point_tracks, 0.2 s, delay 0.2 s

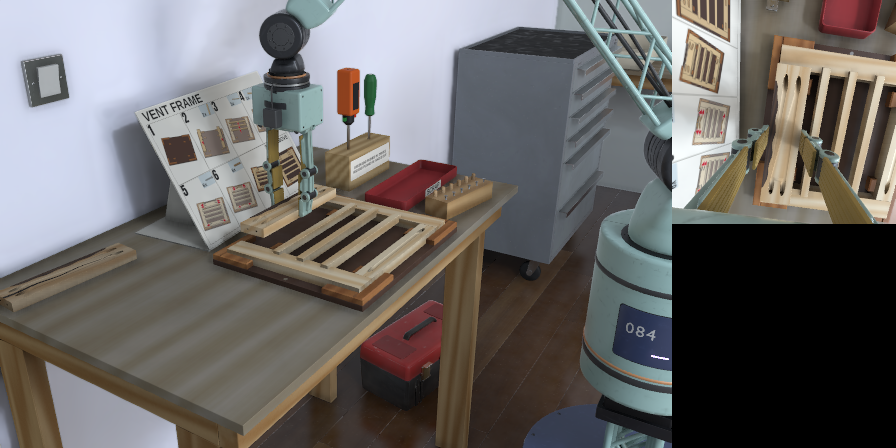R -94 -49 1470, 1 92 40, 84 21 -50, 57. Camera 627, -1 -91 -40
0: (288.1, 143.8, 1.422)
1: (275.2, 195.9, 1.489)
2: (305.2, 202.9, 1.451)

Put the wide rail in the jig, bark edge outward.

0: (288.0, 149.5, 1.427)
1: (279.2, 201.8, 1.490)
2: (301.6, 207.2, 1.461)
